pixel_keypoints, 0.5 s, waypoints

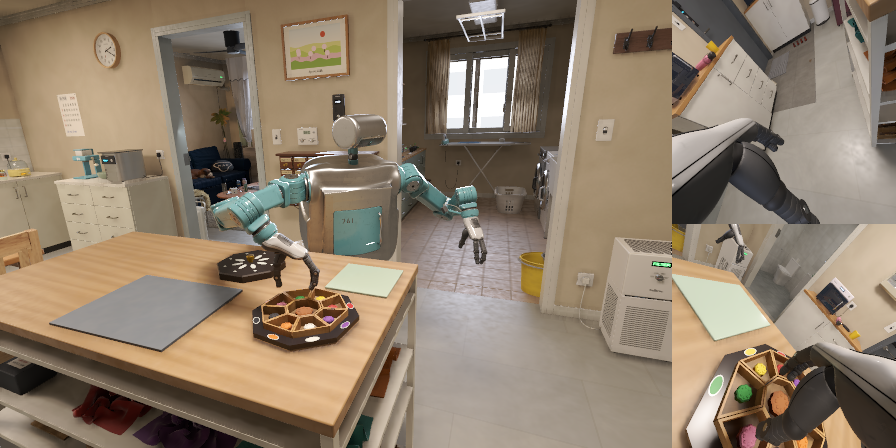R -104 151 940, 4 96 27, 98 1 -17, 71, tips 15 5 124, 24 90 125, 6 91 125. L 511 111 1409, -2 89 45, -29 -44 85, 96, tips 15 12 123, 21 -106 124, 4 -106 125. Base. Camera 1337, -4 -96 -28

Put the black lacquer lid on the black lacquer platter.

R436502611429562605451563611t500512500i500486500m500485500 L637500500 B500500500
